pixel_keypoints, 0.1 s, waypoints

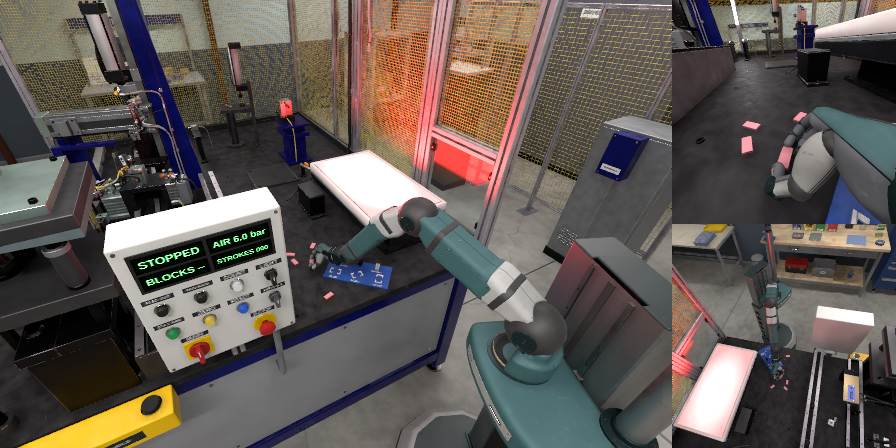R -103 152 1289, -68 60 42, 0 -58 82, 17, tips 17 24 107, 17 67 108, 7 44 69. Base. Camera 871, -1 -81 -58

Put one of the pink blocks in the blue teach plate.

R493528495473558499473552492t500500499i500500500m500500500 B500500500
